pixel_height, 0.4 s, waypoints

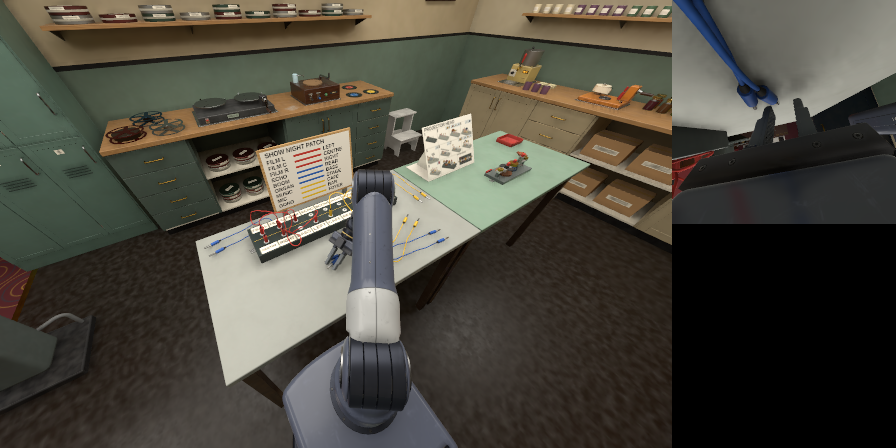R -18 737 509, -52 64 -56, 73 -1 -68, 29. Base. Head -31 45. Camera 762, 0 71 70, 100 0 0

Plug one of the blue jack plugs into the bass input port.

R329262018500500500500 B500500500
